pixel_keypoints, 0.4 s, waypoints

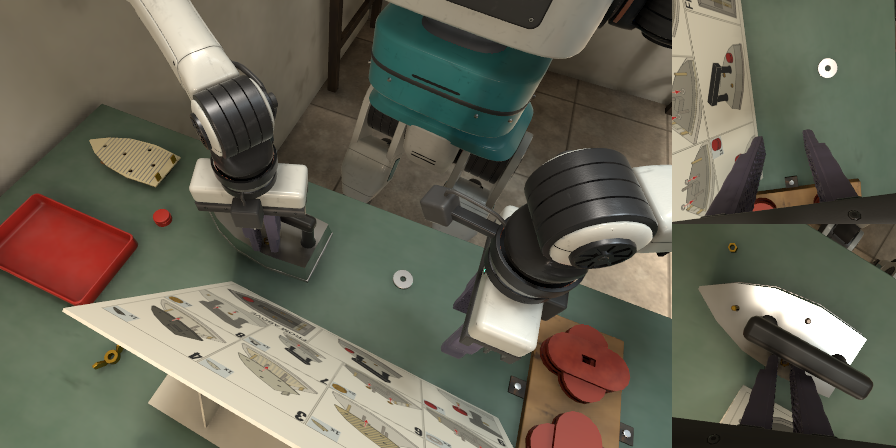R -105 26 595, -4 49 87, 100 7 1, 15. L 149 123 477, -4 52 86, 40 -78 49, 46. Base. Camera 580, 4 -52 -86

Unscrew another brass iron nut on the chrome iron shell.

R411456502418508514435537486 L661595500 B500500500
